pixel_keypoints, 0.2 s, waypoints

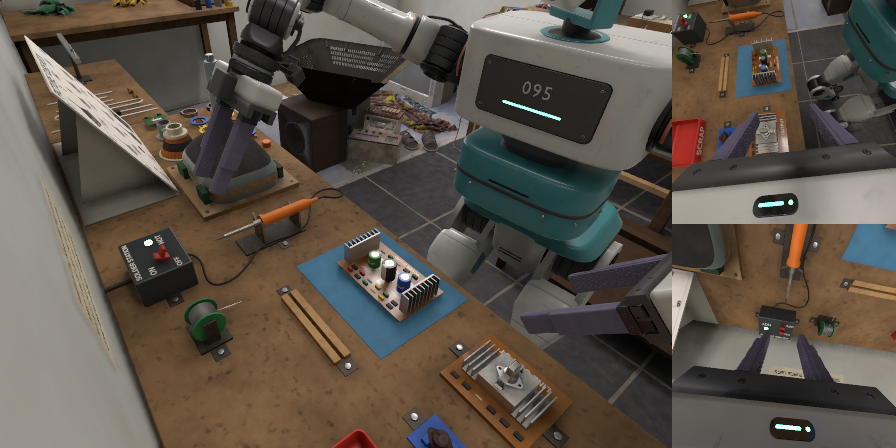R -197 -73 641, -43 86 28, 61 50 -61, 50. L 271 94 495, -39 27 88, 80 -37 47, 94. Base. Camera 517, 0 -78 -63

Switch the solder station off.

R420294502388391513408418515 L829593500745583500694648500 B500500500
